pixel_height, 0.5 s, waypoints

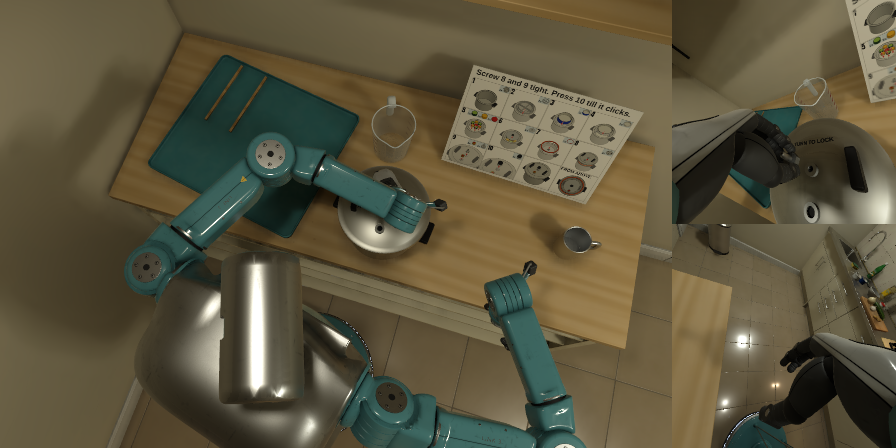R 303 1158 133, -16 95 26, 53 30 -80, 66, tips 15 7 124, 21 88 125, 4 88 125. L 64 1150 429, 0 100 0, 37 1 -93, 13, tips 15 -31 124, 24 -61 126, 6 -59 125. Base. Camera 1395, -5 95 30, 100 5 0

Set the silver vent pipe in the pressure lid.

R498322237500500500499t499499500i500500500m500500500 L384198228500500500487t501484495i498510497m500505498 B500500500
